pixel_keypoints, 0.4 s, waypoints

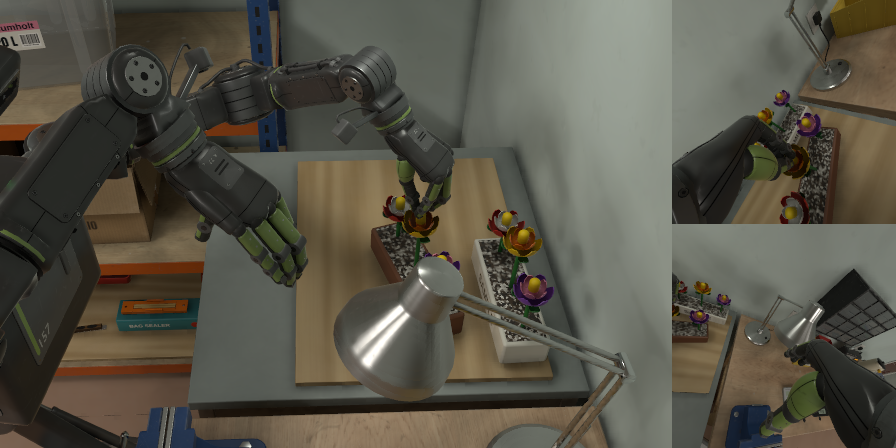R -95 25 833, 1 71 70, 93 26 -27, 96, tips 15 -12 123, 21 106 124, 4 106 125, -13 107 122, -28 104 102. L 128 -27 1162, 0 71 70, -87 -35 36, 0, tips 15 -43 125, 24 -51 126, 6 -50 124, -10 -41 60, -21 -40 55. Base. Camera 998, 0 -71 -70

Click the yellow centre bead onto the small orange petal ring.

R403409500368512500461554500 L587396511574482511586489511t501489496i499506498m500502500r499499498l500499498 B500500500
